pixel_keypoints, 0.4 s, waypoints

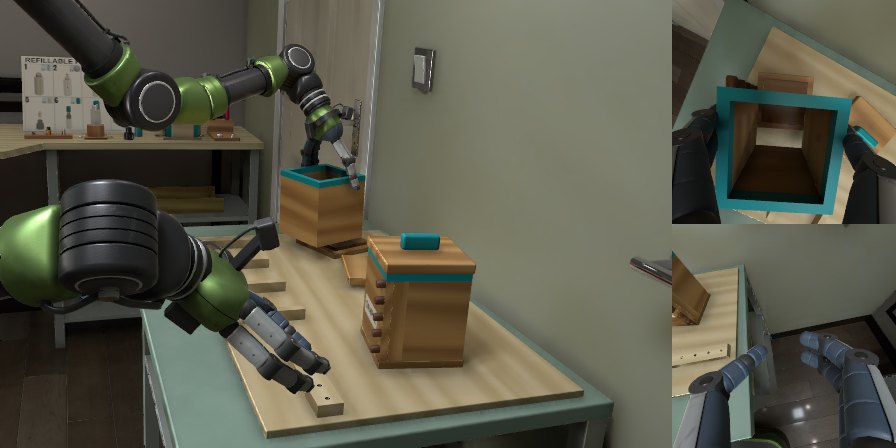R -33 129 700, 70 62 35, 22 29 -93, 36, tips 0 -27 146, 12 26 147, -12 26 147. L -7 -100 1501, 16 87 46, 66 26 -71, 121, tips 0 69 146, 12 -69 147, -12 -70 146. Base. Camera 1296, 6 -96 -28

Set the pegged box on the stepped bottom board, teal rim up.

R372589500461678497470715503t500500500i500500500m500500500 L490346503519436507480417500t500470504i500529505m500527505 B499500500
